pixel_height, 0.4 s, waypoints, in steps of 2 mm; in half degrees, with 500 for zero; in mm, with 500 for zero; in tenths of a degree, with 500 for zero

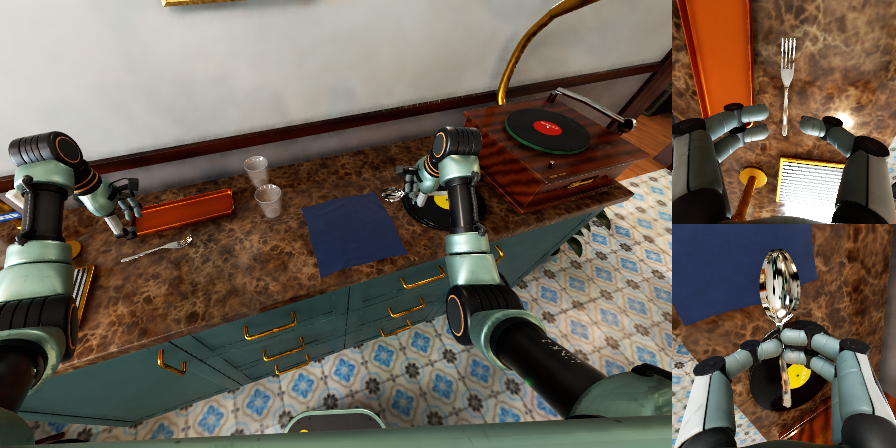R 209 537 542, -12 92 37, -3 -37 93, 0, tips 0 -11 130, 12 5 131, -12 5 131. L -506 538 428, 7 99 9, 35 6 -93, 30, tips 0 24 129, 12 -23 130, -12 -23 130. Base. Camera 1559, 0 78 62, 100 0 0

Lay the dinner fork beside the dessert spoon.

R410192511500500500501t500504498i500496498m500498499 L147242470492499500499t500500500 B500500500
